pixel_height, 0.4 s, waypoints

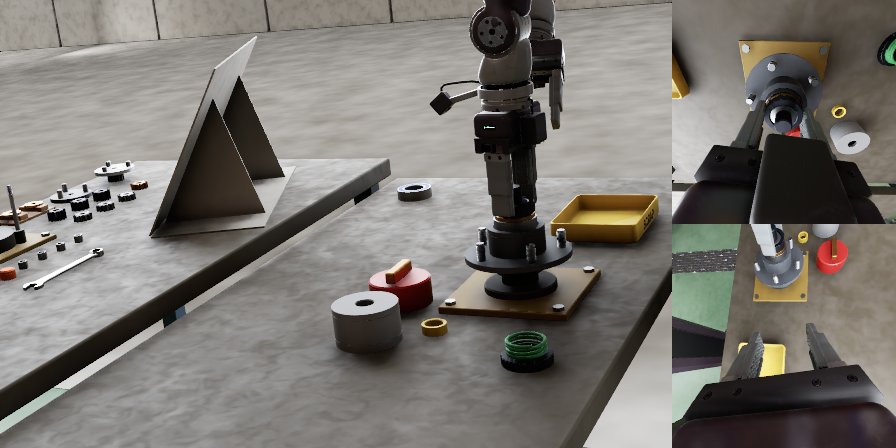R 248 333 1631, -17 77 -62, -96 0 27, 60. L 185 390 1405, 0 100 0, -60 0 -80, 51. Base. Camera 520, -3 27 96, 99 12 0

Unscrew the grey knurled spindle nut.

R530119187 L513198131500500500489 B500500500
